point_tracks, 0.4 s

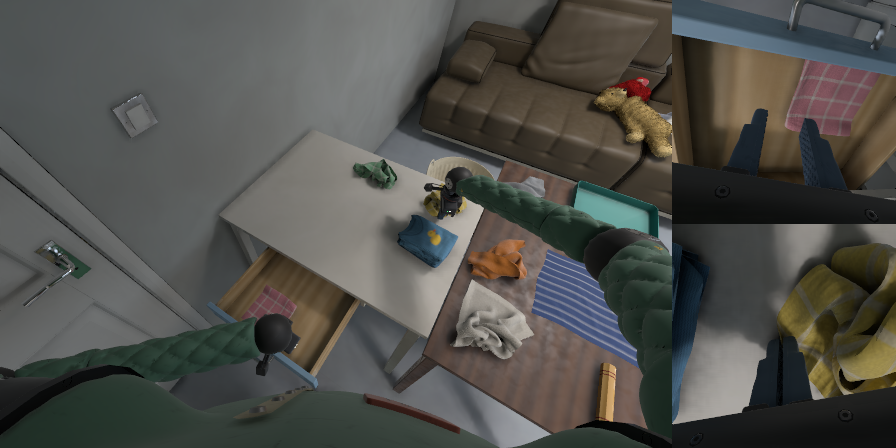R 413 -33 1161, 1 55 84, 18 -82 54, 2. L -158 319 858, -7 35 93, -84 -53 13, 30. Base. Head 6 53. Camera 1688, 0 -59 -80
0: (449.5, 195.6, 1.061)
1: (439.8, 216.9, 1.156)
2: (439.8, 212.4, 1.167)
10: (276.0, 332.7, 0.746)
11: (273.8, 327.8, 0.861)
12: (287.8, 337.8, 0.854)
base: (0.000, 0.000, 0.000)
head: (0.098, 0.929)

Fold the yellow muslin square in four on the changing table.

0: (450.0, 194.5, 1.058)
1: (440.2, 215.4, 1.154)
2: (440.2, 211.3, 1.165)
10: (275.2, 331.5, 0.745)
11: (273.4, 326.8, 0.860)
12: (287.6, 336.6, 0.854)
